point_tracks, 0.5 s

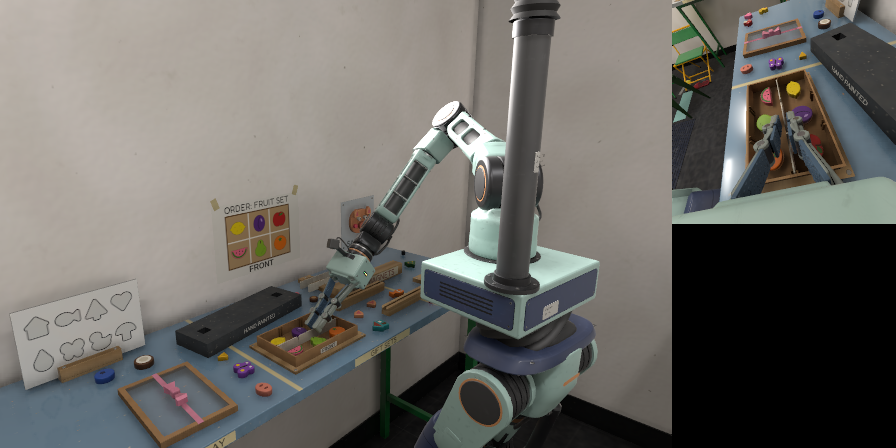R -45 226 1082, -53 76 -37, -72 -17 67, 12. Base. Camera 1333, -1 -97 -25
0: (342.7, 278.5, 1.126)
1: (320.4, 322.4, 1.071)
2: (310.9, 318.1, 1.092)
base: (0.000, 0.000, 0.000)

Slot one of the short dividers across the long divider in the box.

0: (341.3, 263.2, 1.128)
1: (319.9, 307.2, 1.076)
2: (310.4, 303.2, 1.098)
